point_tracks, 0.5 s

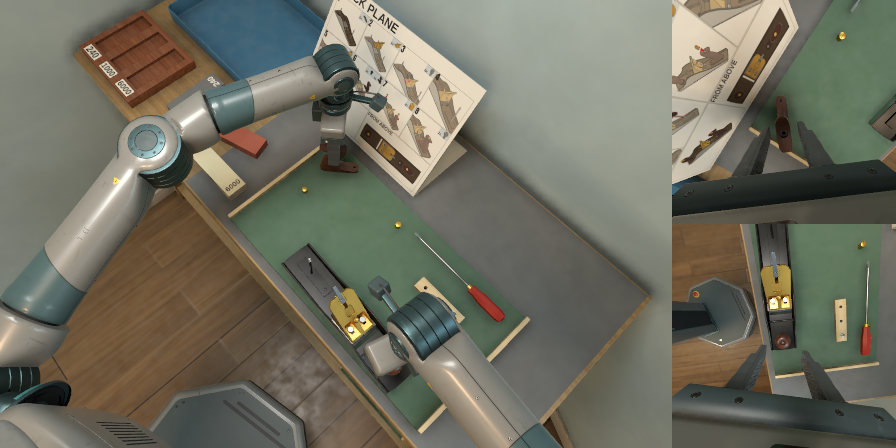R 110 231 828, 1 39 92, 90 -40 16, 64. L -2 -170 1076, 0 40 92, -9 91 -39, 50. Base. Camera 1012, 0 -40 -92
0: (406.7, 344.2, 0.718)
1: (376.3, 365.7, 0.821)
2: (418.8, 344.3, 0.835)
10: (334.2, 116.5, 0.965)
11: (332.7, 161.7, 1.062)
12: (335.6, 135.4, 1.089)
base: (0.000, 0.000, 0.000)

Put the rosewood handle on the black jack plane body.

0: (406.8, 345.0, 0.717)
1: (376.3, 366.4, 0.821)
2: (418.9, 345.0, 0.834)
10: (333.4, 118.6, 0.973)
11: (333.3, 155.9, 1.077)
12: (334.6, 144.8, 1.089)
